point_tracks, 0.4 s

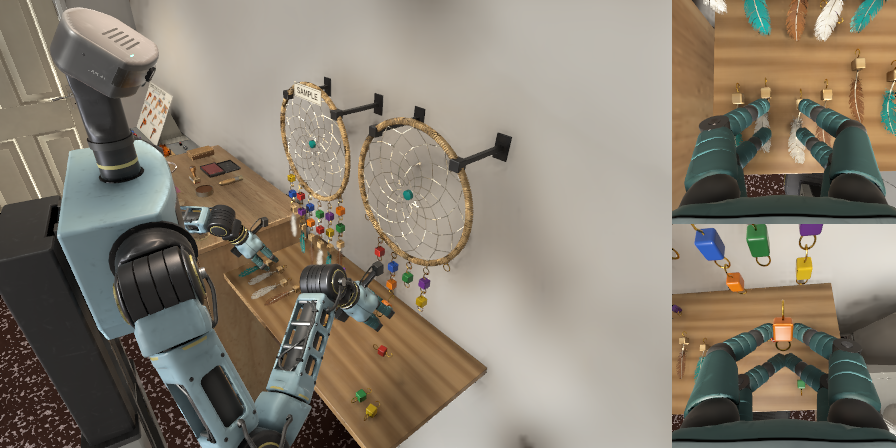R 96 196 918, 54 40 74, 57 48 -67, 14, tips 19 -16 130, 19 14 130, -19 6 127, -19 -4 127. L -212 110 1268, 44 53 72, 57 45 -68, 29, tips 19 23 131, 19 -23 131, -19 -22 131, -19 22 131. Base. Camera 874, -1 -84 -54
0: (350.5, 296.2, 0.829)
1: (373.1, 306.2, 0.929)
2: (382.7, 315.6, 0.907)
3: (0.019, -0.016, 0.130)
4: (0.019, 0.014, 0.130)
5: (-0.019, 0.006, 0.127)
6: (-0.019, -0.004, 0.127)
10: (242.8, 238.9, 1.181)
11: (269.9, 262.7, 1.251)
12: (262.6, 254.6, 1.285)
13: (0.019, 0.023, 0.131)
14: (0.019, -0.023, 0.131)
15: (-0.019, -0.022, 0.131)
16: (-0.019, 0.022, 0.131)
base: (0.000, 0.000, 0.000)

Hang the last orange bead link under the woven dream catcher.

0: (381.2, 297.0, 0.766)
1: (415.1, 292.4, 0.855)
2: (422.2, 297.8, 0.842)
3: (0.019, 0.001, 0.123)
4: (0.019, -0.013, 0.116)
5: (-0.019, -0.012, 0.117)
6: (-0.019, 0.013, 0.117)
10: (242.8, 238.9, 1.181)
11: (269.9, 262.8, 1.251)
12: (262.6, 254.5, 1.285)
13: (0.019, 0.022, 0.132)
15: (-0.019, -0.023, 0.131)
16: (-0.019, 0.023, 0.131)
